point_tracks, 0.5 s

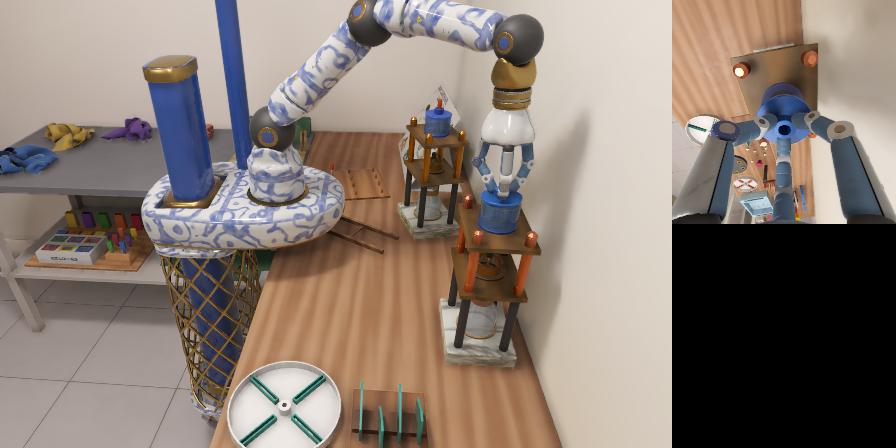R 300 -65 838, 7 88 47, 71 29 -64, 20, tips 0 -17 146, 16 9 146, -16 9 146. Base. Camera 762, -1 -85 -53
0: (508.0, 122.0, 0.781)
1: (490.8, 184.4, 0.850)
2: (511.5, 189.7, 0.825)
3: (0.000, -0.017, 0.146)
4: (0.016, 0.009, 0.146)
5: (-0.016, 0.009, 0.146)
base: (0.000, 0.000, 0.000)

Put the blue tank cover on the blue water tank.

0: (513.3, 127.7, 0.776)
1: (495.0, 188.8, 0.847)
2: (507.9, 193.2, 0.832)
3: (0.000, -0.007, 0.142)
4: (0.003, 0.002, 0.140)
5: (-0.004, 0.001, 0.140)
